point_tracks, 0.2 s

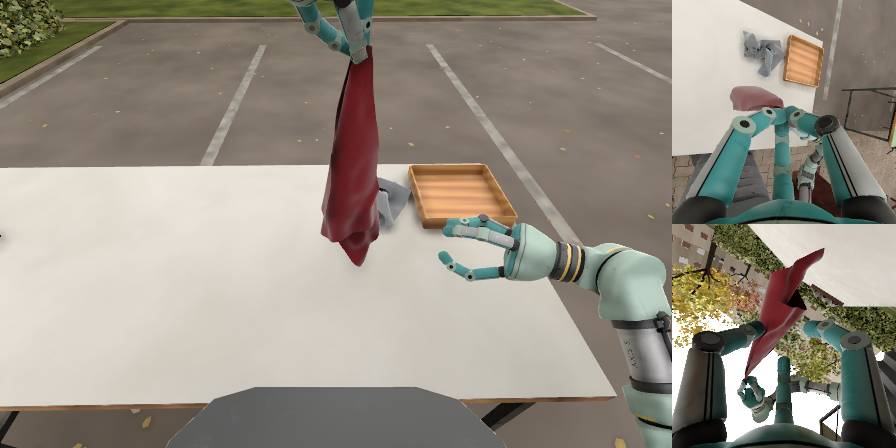R 199 24 544, -91 -21 36, -40 65 -64, 51, tips 0 -34 147, 29 17 147, -29 17 147. L 23 -212 372, 33 25 91, 61 -80 -1, 0, tips 0 9 148, 4 -2 146, -5 -6 148. Base. Head 0 45. Camera 1397, 0 -71 -71
0: (529.0, 254.1, 0.501)
1: (453.7, 223.5, 0.566)
2: (446.7, 251.7, 0.521)
3: (0.000, -0.034, 0.147)
4: (0.029, 0.017, 0.147)
5: (-0.029, 0.017, 0.147)
10: (314.5, -67.0, 0.263)
11: (359.6, 36.3, 0.372)
12: (349.3, 49.9, 0.372)
13: (0.000, 0.009, 0.148)
14: (0.004, -0.002, 0.146)
15: (-0.005, -0.006, 0.148)
base: (0.000, 0.000, 0.000)
head: (0.002, 0.784)

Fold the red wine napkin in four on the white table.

0: (527.4, 256.2, 0.498)
1: (452.6, 224.5, 0.566)
2: (444.6, 252.8, 0.520)
5: (-0.030, 0.017, 0.147)
10: (319.9, -66.7, 0.260)
11: (359.7, 31.3, 0.373)
12: (345.2, 53.6, 0.372)
13: (0.000, -0.010, 0.138)
14: (-0.013, 0.007, 0.134)
15: (0.015, 0.008, 0.133)
head: (0.003, 0.784)
